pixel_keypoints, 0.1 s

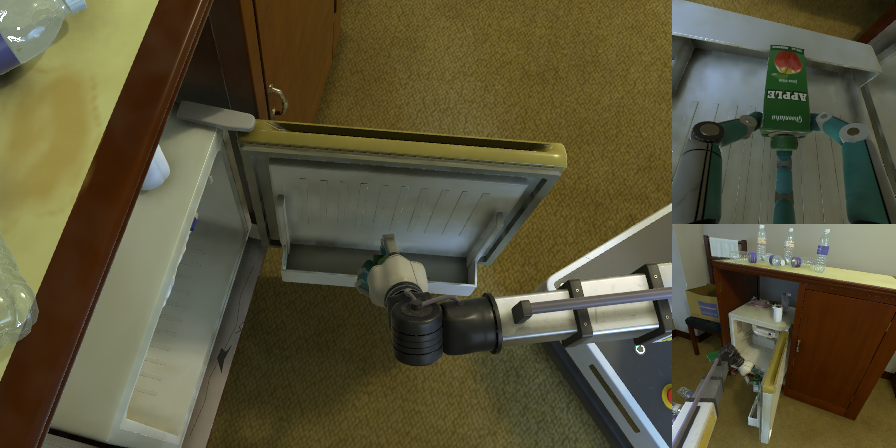R 84 55 1185, -10 -37 92, -90 -36 -24, 33, tips 0 -32 146, 26 17 146, -9 6 139. Camera 1522, 2 -34 -94

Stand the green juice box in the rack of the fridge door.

R561590502559548500539536503t500518494i485480491m500500500
